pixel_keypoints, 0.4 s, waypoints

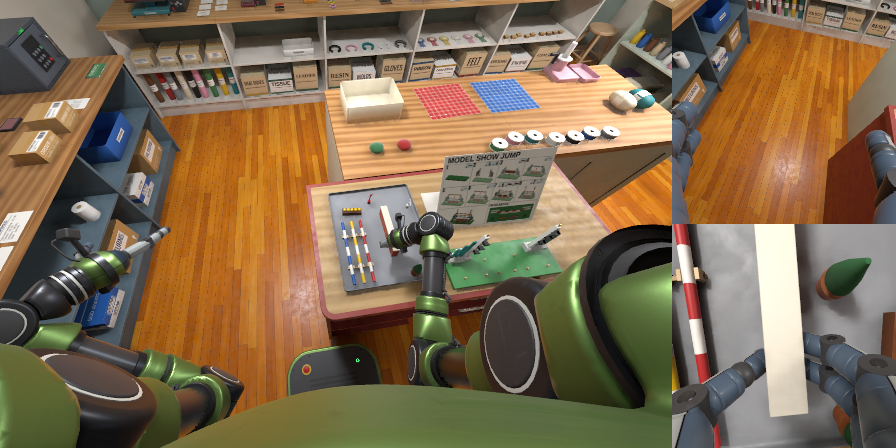R 210 74 921, 2 24 97, 99 -15 2, 17, tips 0 -17 145, 12 17 147, -12 16 147. L -455 39 554, -27 -37 89, 95 -28 17, 126, tips 0 75 145, 12 -74 147, -12 -74 147. Base. Camera 904, 0 -51 -86

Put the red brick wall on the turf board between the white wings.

R570511451558522458565521457t500516494i500488496m500487495 L261569500 B500500500
